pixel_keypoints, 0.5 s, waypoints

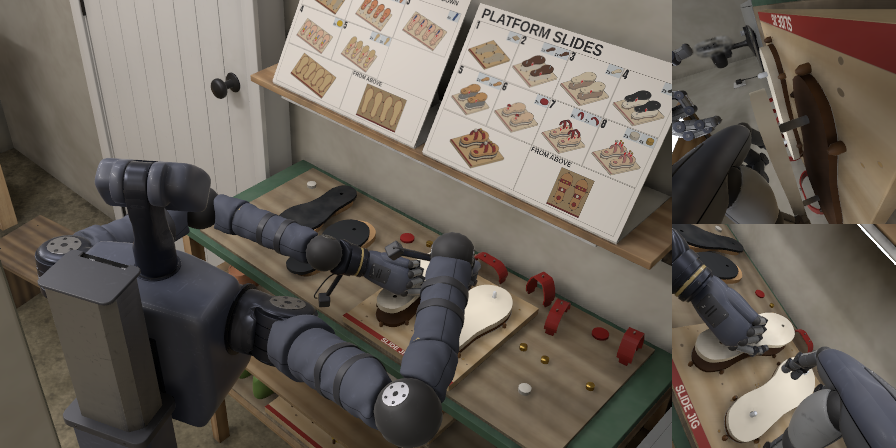R 206 144 1556, 1 80 60, 26 -58 78, 92, tips 15 -7 125, 23 100 125, 6 101 125, -10 40 66, -21 39 59. L 174 115 1732, 69 -1 72, -65 -44 62, 47, tips 15 -4 125, 16 -86 126, 7 -45 62, -10 -43 56, -22 -42 51. Base. Camera 1991, -1 -81 -59

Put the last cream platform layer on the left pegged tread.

R612537499603639501612585498t500500500m500500500r500500500l500501499 L544599508572583505590601510t501489500i500510500m500500500r500501500l501500500 B500500499
